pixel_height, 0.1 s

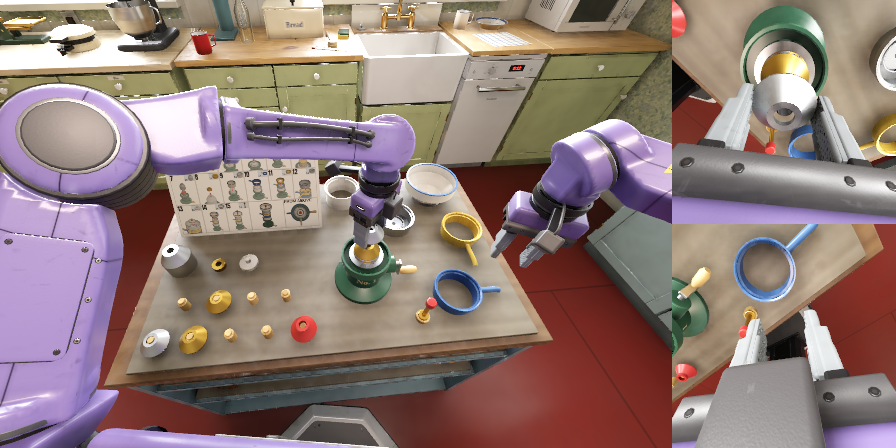R 323 408 276, 0 100 0, 91 0 -41, 40. L 72 431 348, 0 100 0, 64 0 77, 57. Base. Camera 642, 0 76 65, 100 0 0

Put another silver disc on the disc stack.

R510252234 L368241172500500500490 B500500500
